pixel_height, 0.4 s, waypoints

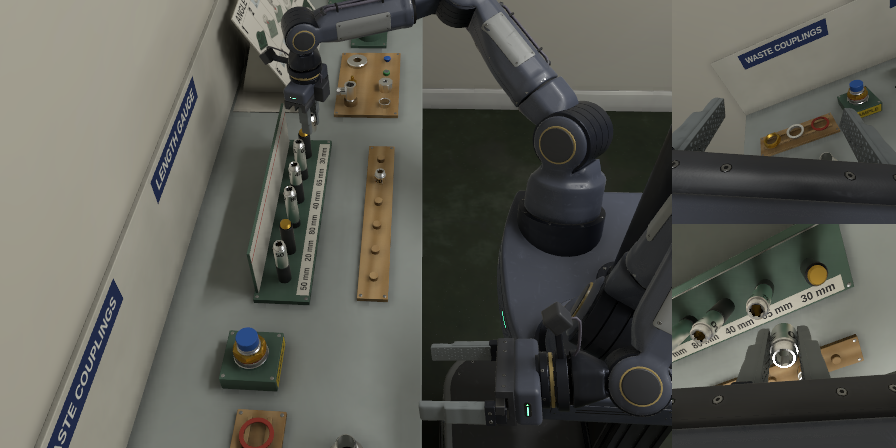R -100 895 1098, 0 100 0, 41 0 91, 24. L 84 726 395, -97 21 15, 22 43 88, 110. Base. Camera 1047, -4 74 67, 100 5 0

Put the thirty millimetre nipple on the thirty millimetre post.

R300107151500492501489 L435378321 B500500500
